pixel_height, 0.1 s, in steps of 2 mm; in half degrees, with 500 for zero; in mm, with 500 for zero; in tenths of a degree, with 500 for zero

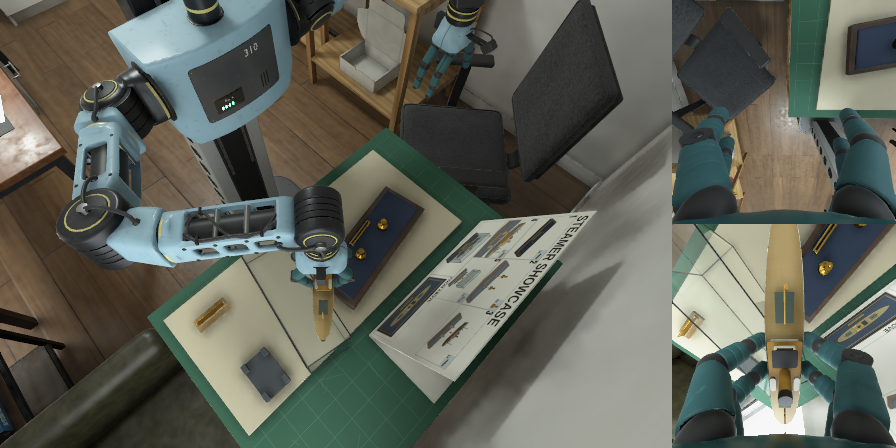R -25 655 220, -1 100 -1, 100 1 1, 31, tips 18 -23 130, 19 24 131, -19 24 131, -19 -23 131. L 241 603 679, 0 100 0, -72 0 -69, 112, tips 19 66 131, 19 -66 131, -19 -66 131, -19 66 131. Base. Camera 1687, 0 90 44, 100 0 0

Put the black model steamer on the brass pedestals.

R344249510500526499485t500521492i500466484m500466484r500533484 L441072542 B500500500
